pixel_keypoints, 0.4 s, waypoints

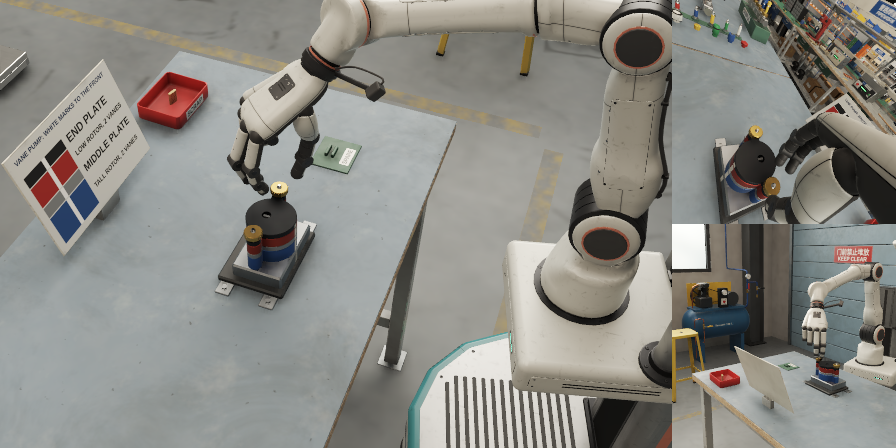R -96 -82 1377, -4 69 72, -90 28 -32, 45, tips 21 33 176, 34 100 178, 8 99 178, -14 57 94, -30 55 84. Base. Camera 1097, 4 -69 -72

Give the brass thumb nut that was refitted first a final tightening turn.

R442357514462430513423447512t500500500i500500500r500500499l500500500 B500500500
